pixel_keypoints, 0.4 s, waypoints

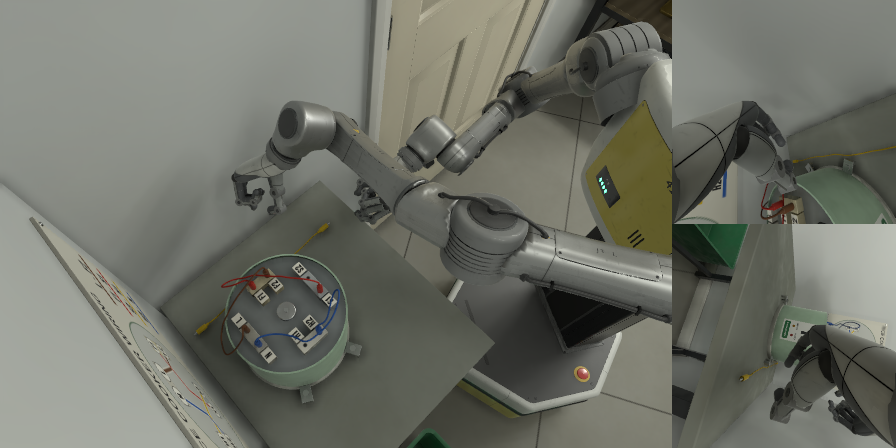R 47 -49 1142, -86 22 46, -2 89 -46, 22, tips 15 24 122, 17 78 124, 7 47 80, -11 43 71. L -148 -27 973, -1 83 56, 93 22 -31, 13, tips 16 -30 122, 18 -71 124, 7 -47 80, -11 -43 71. Base. Camera 1820, -2 -45 -90

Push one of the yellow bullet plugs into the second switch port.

R573445517528446524526473523t500500500i500500500m500500500r500500500 L453442601467494624458486624t500501500i500499499m500500500r500500500 B500500500
